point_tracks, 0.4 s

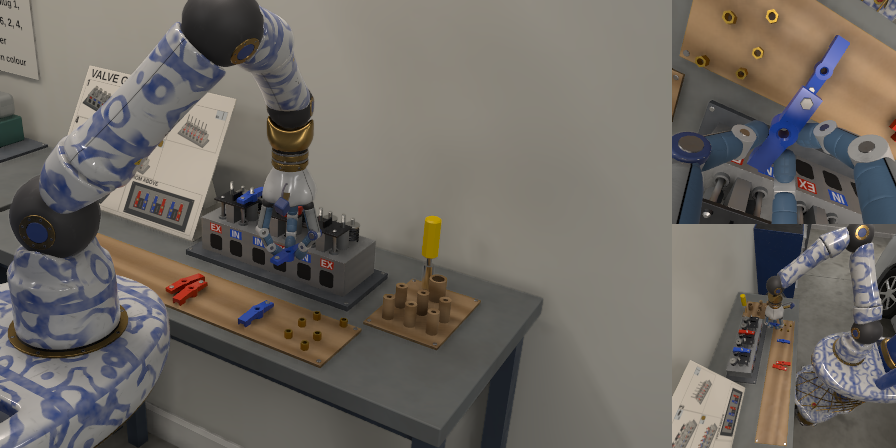R -80 40 1367, -3 91 42, -82 -26 50, 19, tips 0 -22 146, 16 9 146, -11 7 146. Base. Camera 737, 4 -90 -43
0: (288.8, 181.1, 1.317)
1: (297.4, 249.7, 1.357)
2: (279.1, 243.3, 1.377)
3: (0.000, -0.022, 0.146)
4: (0.016, 0.009, 0.146)
5: (-0.011, 0.007, 0.146)
base: (0.000, 0.000, 0.000)

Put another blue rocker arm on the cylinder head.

0: (315.1, 130.6, 1.378)
1: (318.9, 196.4, 1.424)
2: (307.5, 193.2, 1.435)
3: (0.000, -0.019, 0.144)
4: (0.013, 0.007, 0.145)
5: (-0.010, 0.004, 0.145)
